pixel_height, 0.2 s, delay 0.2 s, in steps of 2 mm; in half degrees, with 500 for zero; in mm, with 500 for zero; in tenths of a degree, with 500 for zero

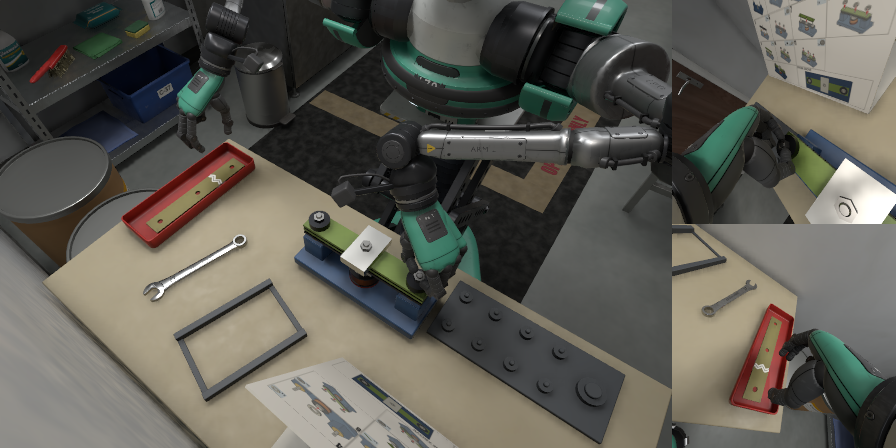R -274 589 669, 1 100 0, -75 1 -67, 54, tips 15 12 125, 24 81 125, 7 81 125, -10 40 66, -22 39 60. L 114 589 326, 1 100 0, -47 0 88, 6, tips 17 -32 107, 18 -61 108, 6 -43 74, -10 -40 66, -22 -39 59. Base. Camera 1542, -2 80 60, 100 3 0

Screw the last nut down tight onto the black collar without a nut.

R212136477500500500499t500501500i500500500m500500500r500500499l500500500 L418280476501603500494t502486492i502515493m500500495r500500495l501500497 B500500500
